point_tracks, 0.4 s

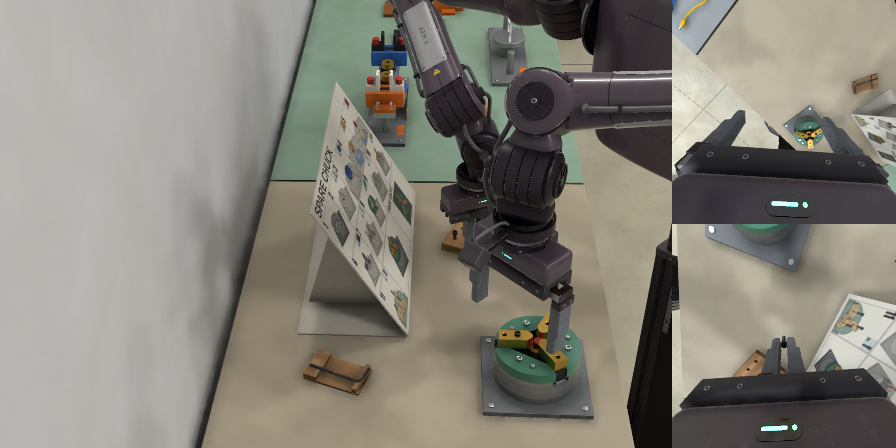R 238 34 1636, 5 80 60, -95 23 -22, 9. L 216 110 1144, 6 79 61, -63 -45 64, 110. Base. Camera 1161, -5 -79 -61
0: (476.0, 185.6, 1.564)
1: (481.2, 240.9, 1.640)
2: (465.8, 244.9, 1.633)
10: (521.5, 236.1, 1.071)
11: (476.3, 288.0, 1.185)
12: (557.3, 343.1, 1.102)
base: (0.000, 0.000, 0.000)

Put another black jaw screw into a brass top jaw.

0: (512.1, 206.3, 1.483)
1: (511.8, 262.5, 1.561)
2: (504.2, 268.6, 1.550)
10: (521.7, 236.2, 1.071)
11: (476.3, 288.0, 1.185)
12: (557.4, 343.2, 1.102)
